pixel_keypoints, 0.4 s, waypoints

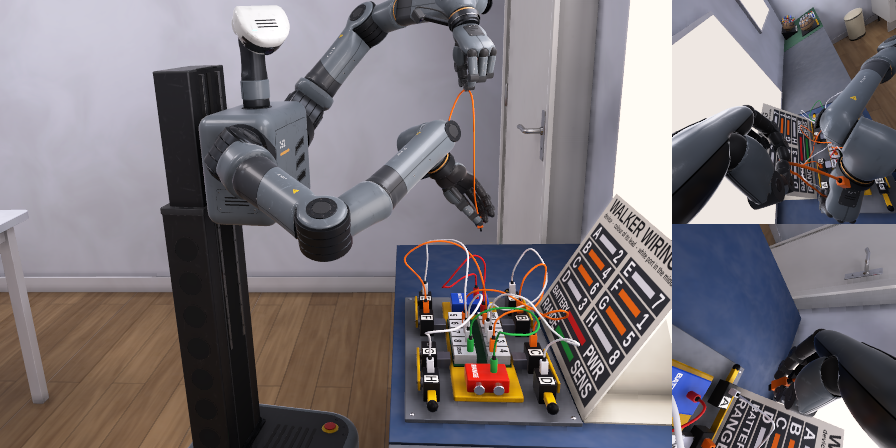R 309 -9 1368, 54 83 -16, 45 -12 88, 0, tips 16 41 122, 25 62 125, 6 54 123, -13 54 121. L 274 -273 1293, 4 95 30, -28 -28 92, 0, tips 18 -38 108, 24 -50 109, 6 -45 63, -14 -43 56. Base. Camera 623, -5 -95 -30

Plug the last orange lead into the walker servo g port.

R609421488640490492641489488t506515494i499484494m500497499r500500500 L632206492628296494634298490t501489494i499510492m500500500r500500500 B500500500
